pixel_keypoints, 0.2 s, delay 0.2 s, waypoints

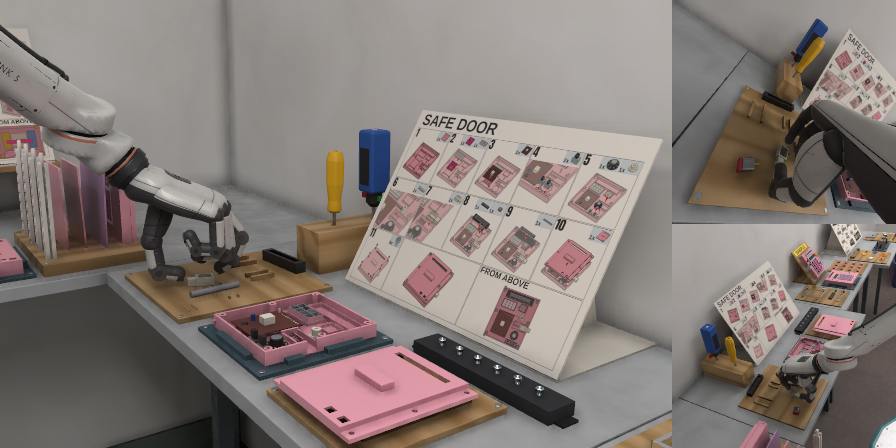R -207 83 1091, 8 96 28, 94 -16 28, 24, tips 23 35 155, 23 99 157, 9 61 105, -15 57 94, -31 56 84. Base. Camera 362, 1 -97 -25

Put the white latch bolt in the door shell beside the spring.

R354471502353586503378579501t500499501i500500500m500500500r500500500l500500500 B500501500
